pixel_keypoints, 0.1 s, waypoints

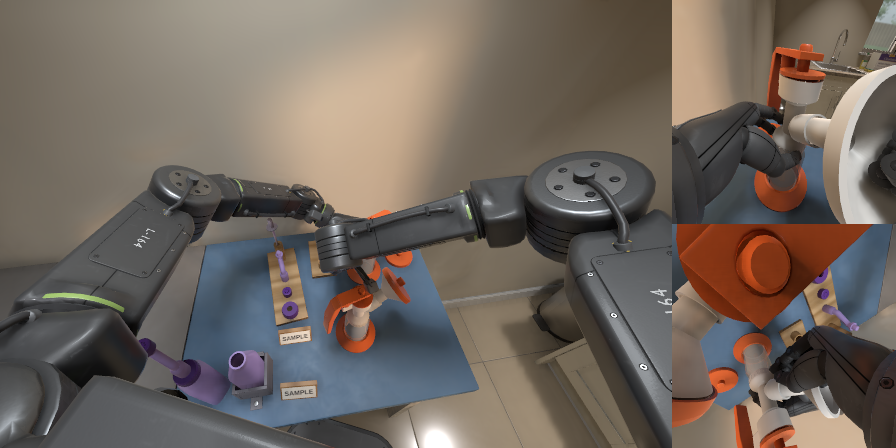R 47 76 610, 59 -11 80, -68 47 56, 0, tips 11 35 103, 20 39 104, 5 42 106, -7 34 50, -18 34 46. L 68 64 684, 41 91 8, -87 42 -26, 35, tips 18 -24 102, 25 -74 105, 2 -69 106, -8 -36 47, -18 -35 43. Base. Camera 660, 0 -65 -76

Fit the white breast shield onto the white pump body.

R486567503522546502516551502t500501499i499498500m499495498r499500501l500500499 L505476505516546507529536501t500466482i492536492m502530488r500502501l500500500 B500500500
